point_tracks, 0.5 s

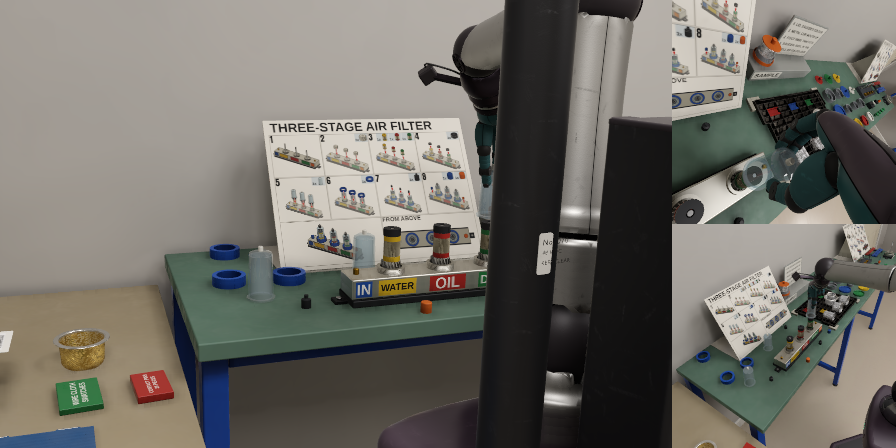R 265 -79 1259, -1 97 23, 58 -18 79, 32, tips 15 23 124, 23 71 125, 6 70 125, -10 43 56, -22 42 51. Base. Camera 409, 2 -97 -23
0: (496.4, 104.1, 1.231)
1: (485.4, 178.1, 1.238)
2: (498.4, 174.0, 1.280)
3: (0.015, 0.023, 0.124)
4: (0.023, 0.071, 0.125)
5: (0.006, 0.070, 0.125)
6: (-0.010, 0.043, 0.056)
7: (-0.022, 0.042, 0.051)
base: (0.000, 0.000, 0.000)

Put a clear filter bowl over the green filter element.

0: (496.4, 111.5, 1.232)
1: (487.4, 184.7, 1.245)
2: (496.7, 181.6, 1.275)
3: (0.016, 0.039, 0.121)
4: (0.023, 0.064, 0.124)
5: (0.006, 0.063, 0.123)
